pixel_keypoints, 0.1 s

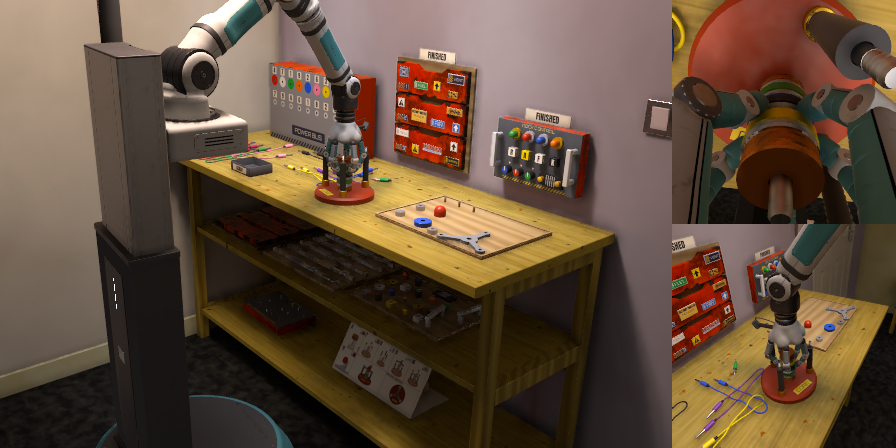R 27 -171 2229, -1 94 34, -9 34 -94, 39, tips 0 -31 146, 27 -8 146, 16 21 146, -15 20 146, -29 -9 146. Base. Camera 704, 1 -94 -35

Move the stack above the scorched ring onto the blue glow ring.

R508357499508411496507417503t500508497i488503496m493490495r506492496l512503495 B500500500
